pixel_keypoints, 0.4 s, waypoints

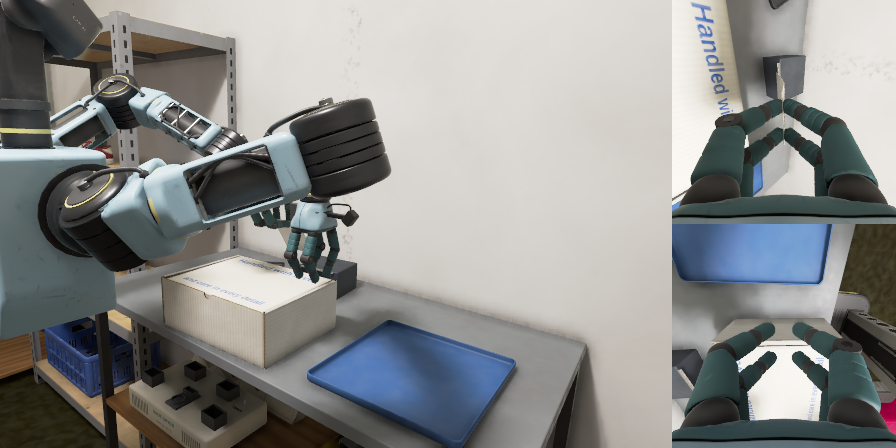R -43 88 810, -4 98 21, -57 15 -81, 17, tips 19 -17 131, 19 17 131, -19 17 131, -19 -17 131. L -125 -10 987, 37 58 73, 41 -80 43, 0, tips 19 5 130, 19 -7 129, -19 -6 130, -19 6 129. Base. Camera 426, 3 -98 -21

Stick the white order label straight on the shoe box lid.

R478474500483564503469573497t500500501i500500500m500500500r500499500 L379459412416503421411514422t500491496i500511495m500513494r500488494 B500500500
